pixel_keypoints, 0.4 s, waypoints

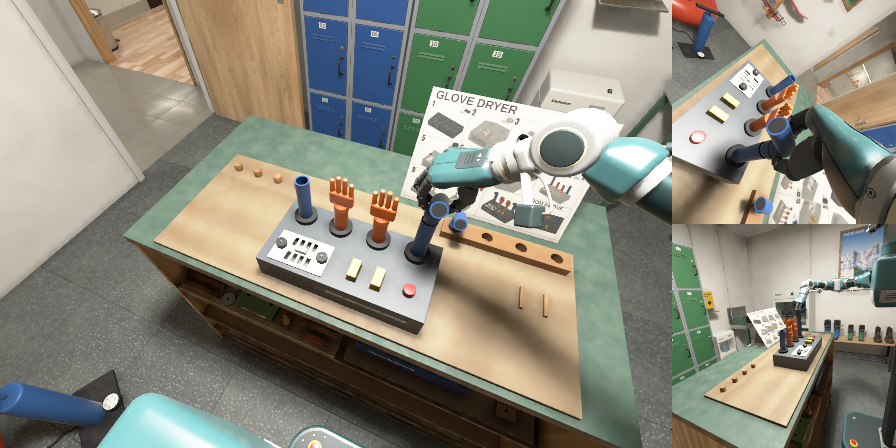R 184 -35 549, 4 44 90, -91 -36 21, 23, tips 15 27 124, 25 65 126, 6 64 125, -10 43 56, -22 42 51. Base. Camera 660, 0 -62 -79

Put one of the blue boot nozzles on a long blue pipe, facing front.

R613411522605477517589469514t503517495i498490497m501494497r500500500l500500500 B500500500
